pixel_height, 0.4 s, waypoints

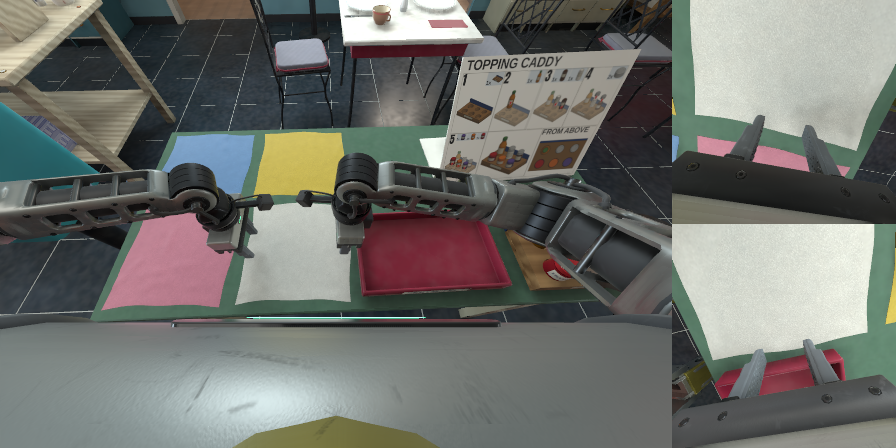R 18 472 214, -6 100 -1, -4 1 100, 50. L -203 487 210, 7 100 0, 4 0 -100, 50. Base. Head 0 62. Camera 530, 0 88 47, 100 0 0

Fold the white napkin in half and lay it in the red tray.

R341244015500500501499 L253246013500500500499 B500500500
